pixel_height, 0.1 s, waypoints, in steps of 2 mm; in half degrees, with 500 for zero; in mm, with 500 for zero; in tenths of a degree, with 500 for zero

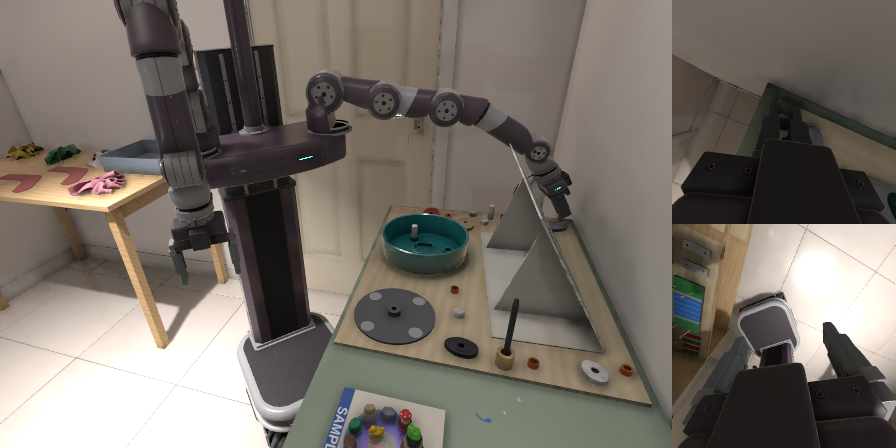R -285 432 637, 0 100 0, -96 0 -29, 94. L 634 525 990, 50 87 -4, -7 0 -100, 14. Base. Camera 1367, -3 47 88, 100 6 0

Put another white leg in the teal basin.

R210270468500501500500 L550195446501500501486 B500500500
